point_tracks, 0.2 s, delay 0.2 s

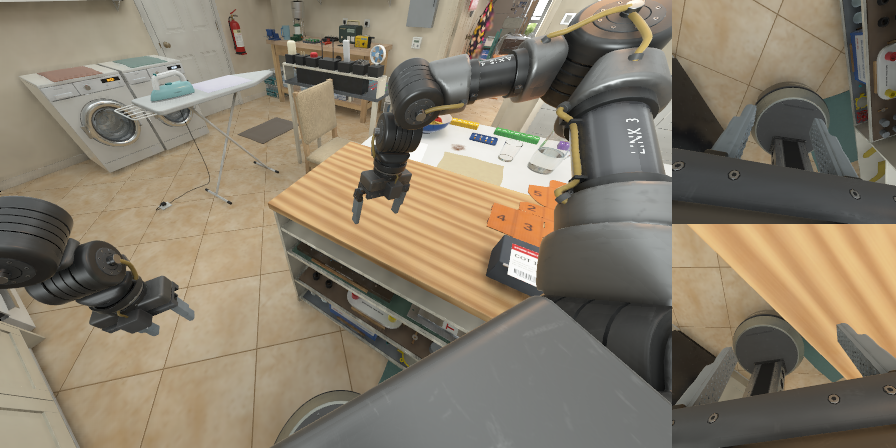R 105 -29 582, -8 72 69, 91 -24 34, 110. L -348 206 473, 8 67 74, 91 -35 22, 60. Base. Head -24 46. Camera 547, 0 -69 -72
0: (386.2, 171.5, 0.499)
1: (353.4, 217.6, 0.560)
2: (395.8, 206.7, 0.605)
10: (126.9, 296.7, 0.384)
11: (190.4, 312.2, 0.482)
12: (149.8, 329.4, 0.464)
base: (0.000, 0.000, 0.000)
head: (-0.421, 0.804)

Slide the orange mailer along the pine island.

0: (386.2, 171.5, 0.500)
1: (353.4, 217.6, 0.560)
2: (395.8, 206.6, 0.605)
10: (127.1, 296.5, 0.385)
11: (190.5, 312.1, 0.482)
12: (150.0, 329.2, 0.465)
base: (0.114, 0.000, 0.002)
